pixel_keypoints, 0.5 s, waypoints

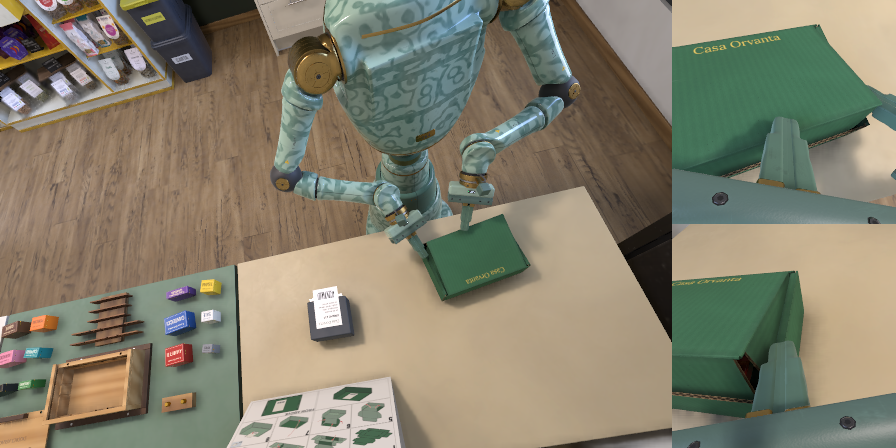R 256 88 987, 56 83 6, -82 56 -8, 0. L 363 4 946, -1 92 39, -96 -11 24, 0. Base. Camera 1061, -19 -39 -90

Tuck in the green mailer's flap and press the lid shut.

R556491490586533495571551489 L632455547622512544628513544 B500500500
